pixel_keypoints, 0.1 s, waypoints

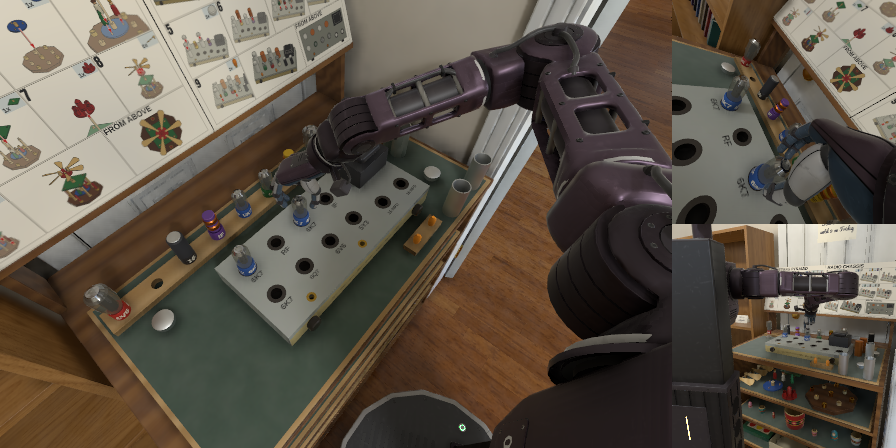R -69 -41 629, 1 57 82, -98 -14 11, 40, tips 13 13 104, 20 65 106, 5 65 105, -9 34 55, -18 33 48. Base. Camera 614, -1 -56 -83

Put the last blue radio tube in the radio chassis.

R435365453462448461432441461t500499500i500500500m500500500r500500500l500500501 B500500500
